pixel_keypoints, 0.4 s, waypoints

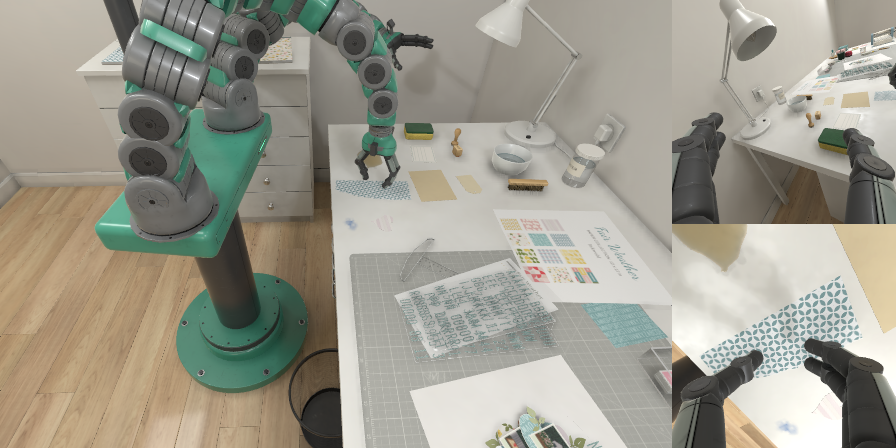R 114 -130 1021, 1 72 70, 89 31 -33, 45, tips 0 -32 145, 12 30 147, -12 30 147. L 278 -603 1278, 61 64 -47, -76 63 -14, 126, tips 0 75 145, 12 -74 147, -12 -74 147. Camera 1387, 1 -73 -69

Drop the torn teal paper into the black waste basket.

R541376505528428502547436505t500499500i500500500m500500500
